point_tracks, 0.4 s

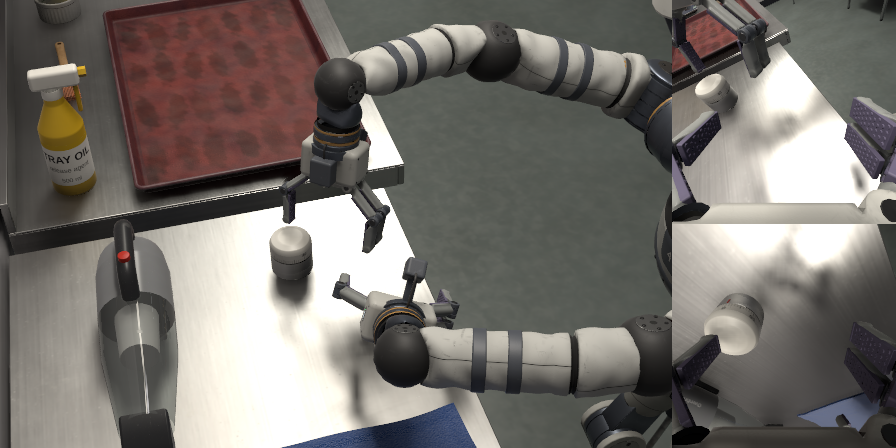R -9 13 1463, -6 86 51, 90 27 -35, 120. L 75 91 1357, 0 -24 97, 96 26 7, 120. Camera 1057, -3 -75 -66
0: (333.9, 157.8, 1.402)
1: (285.8, 219.2, 1.487)
2: (373.3, 246.0, 1.439)
10: (396.9, 321.5, 1.241)
11: (441.6, 304.6, 1.362)
12: (340.5, 278.1, 1.352)

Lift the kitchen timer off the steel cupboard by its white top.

0: (315.3, 143.5, 1.417)
1: (264.0, 207.1, 1.494)
2: (348.8, 235.8, 1.442)
10: (403.3, 329.3, 1.244)
11: (442.1, 298.0, 1.365)
12: (339.5, 283.6, 1.348)
